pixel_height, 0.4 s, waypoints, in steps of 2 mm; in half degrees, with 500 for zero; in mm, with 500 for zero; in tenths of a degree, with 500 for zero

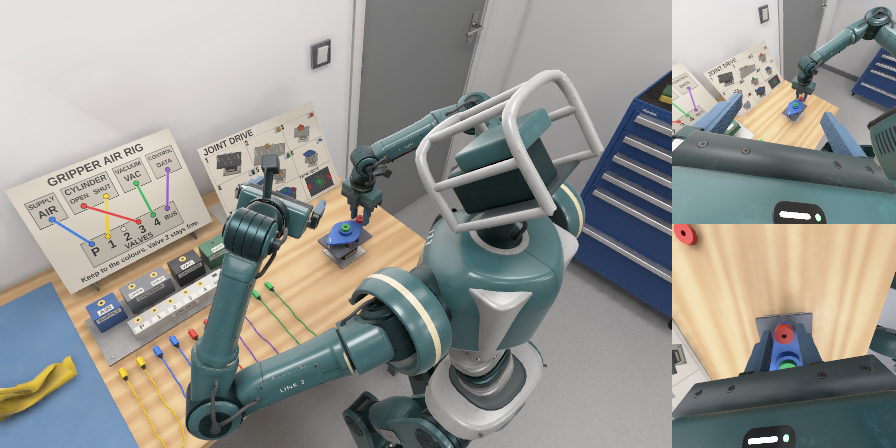R 89 906 919, 1 100 0, 75 -1 -66, 33. L -72 533 597, 17 43 89, 94 21 -28, 110. Base. Camera 1818, 1 71 70, 100 -2 0

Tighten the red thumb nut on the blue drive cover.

R359217456500398500499 L289194642 B500500500
